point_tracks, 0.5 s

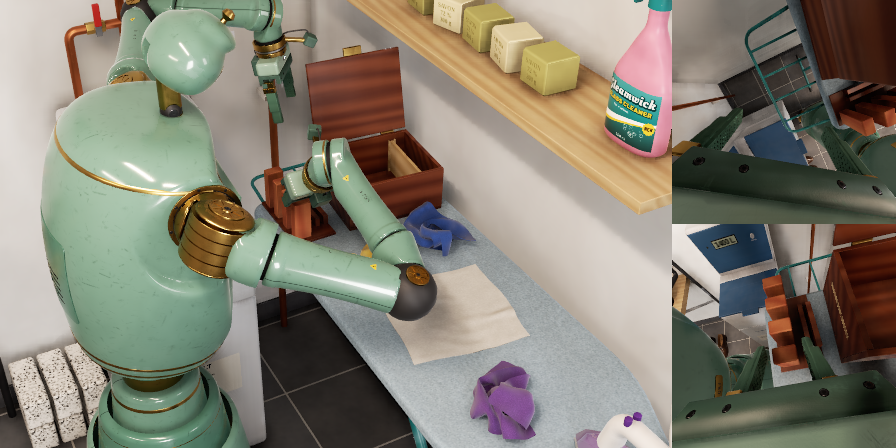R -68 -54 1868, -30 26 92, 89 -27 37, 49. L -112 -258 2069, 18 82 54, -18 57 -80, 110. Base. Camera 2016, -1 -82 -58
0: (317.3, 176.2, 1.758)
1: (283.7, 200.0, 1.855)
2: (315.8, 190.8, 1.881)
10: (270.9, 52.0, 2.004)
11: (276.3, 117.6, 2.017)
12: (289.7, 89.4, 2.121)
base: (0.000, 0.000, 0.000)

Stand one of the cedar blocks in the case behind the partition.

0: (317.4, 180.1, 1.762)
1: (283.6, 203.7, 1.858)
2: (315.5, 194.3, 1.884)
10: (271.0, 52.0, 2.004)
11: (276.3, 117.6, 2.017)
12: (289.8, 89.4, 2.121)
